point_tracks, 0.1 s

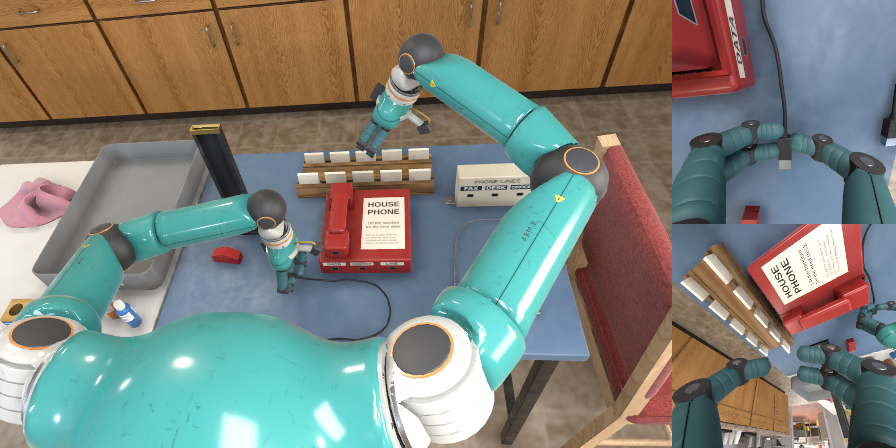R 77 -169 957, -25 42 87, -52 70 -48, 25, tips 0 -22 129, 12 20 131, -12 20 131. L -89 118 1031, 15 62 77, -22 78 -58, 7, tips 0 14 129, 12 -8 130, -12 -11 131. Base. Camera 880, -13 -63 -76
0: (394.3, 101.9, 0.852)
1: (378.3, 133.0, 0.968)
2: (367.7, 146.8, 0.946)
3: (0.000, -0.022, 0.129)
4: (0.012, 0.020, 0.131)
5: (-0.012, 0.020, 0.131)
10: (280.9, 244.9, 0.939)
11: (292.4, 282.0, 1.023)
12: (295.7, 271.7, 1.039)
13: (0.000, 0.014, 0.129)
14: (0.012, -0.008, 0.130)
15: (-0.012, -0.011, 0.131)
base: (0.000, 0.000, 0.000)

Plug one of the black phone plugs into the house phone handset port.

0: (394.2, 101.9, 0.852)
1: (378.2, 133.0, 0.968)
2: (367.6, 146.7, 0.946)
10: (280.5, 256.6, 0.910)
11: (295.0, 289.3, 1.001)
12: (299.2, 281.3, 1.011)
13: (0.000, 0.005, 0.124)
14: (0.012, -0.003, 0.126)
15: (-0.012, -0.003, 0.126)
